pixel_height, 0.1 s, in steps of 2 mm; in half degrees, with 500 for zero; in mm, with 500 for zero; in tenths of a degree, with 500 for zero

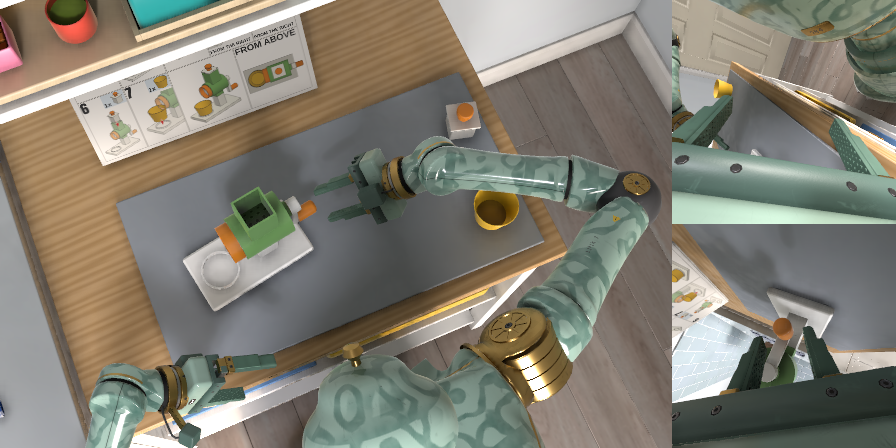R -10 1340 444, -84 54 -11, 45 56 -69, 43. L -130 1315 148, 83 53 17, -46 82 -33, 110. Base. Camera 2292, 0 96 29, 100 0 0

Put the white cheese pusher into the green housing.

R328202476 L250377489500500500500 B495490507
